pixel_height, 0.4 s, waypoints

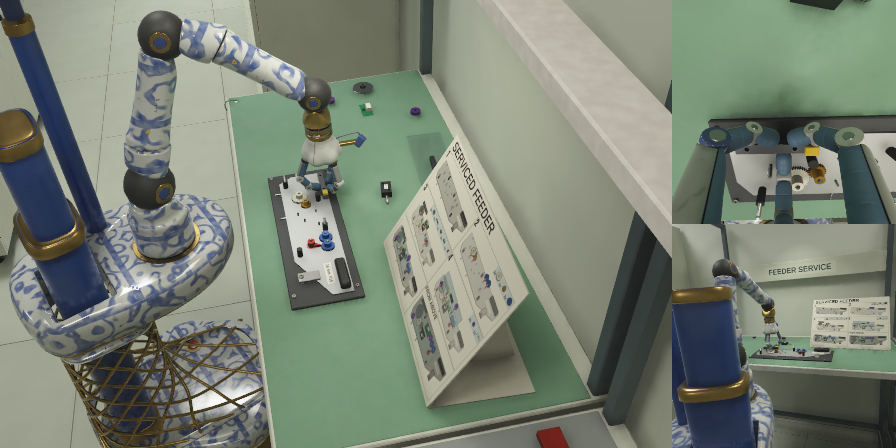R -93 1073 1314, 3 100 -1, -35 0 -94, 15, tips 0 -14 133, 11 6 134, -17 9 134. Base. Camera 1093, -4 67 74, 100 7 0

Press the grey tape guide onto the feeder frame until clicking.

R325187019500498501490t500507500i493496499m500500499 B501500500
